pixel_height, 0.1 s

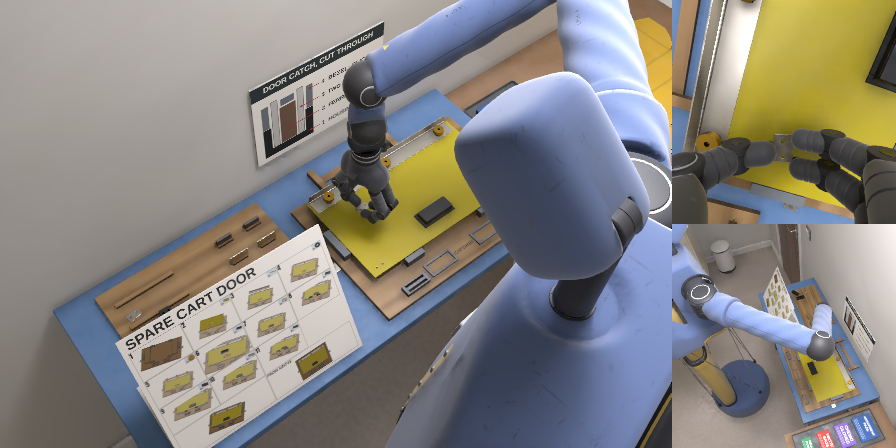R 67 1346 1008, 0 100 0, 79 0 -61, 13, tips 0 -19 159, 15 16 160, -15 16 160. Base. Camera 1402, 0 81 58, 100 -1 0

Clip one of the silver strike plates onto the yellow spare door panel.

R387202056500505499487t500503498i500497499m500497499 B500500500
